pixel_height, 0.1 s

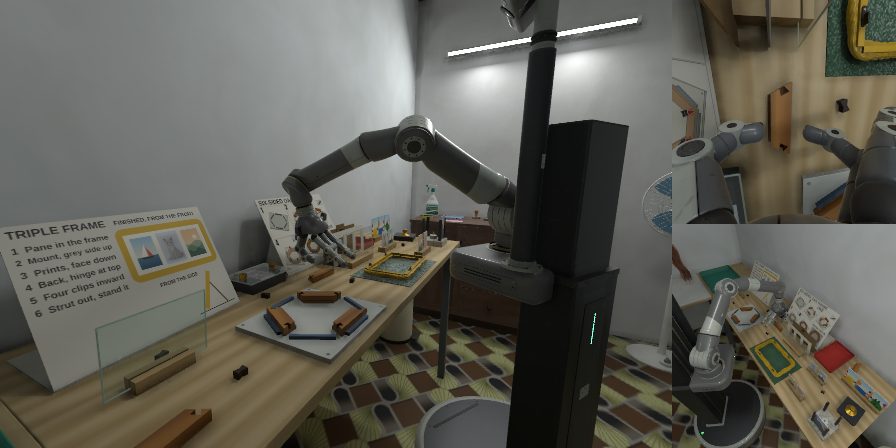R -57 304 1060, 24 97 8, 80 -15 -58, 46, tips 0 -36 158, 30 122 160, 0 34 160, -30 124 157. Base. Camera 361, 0 16 99, 100 0 0

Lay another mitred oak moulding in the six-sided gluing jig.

R318262054500500500501t500500500i500504497m500499500 B500500500
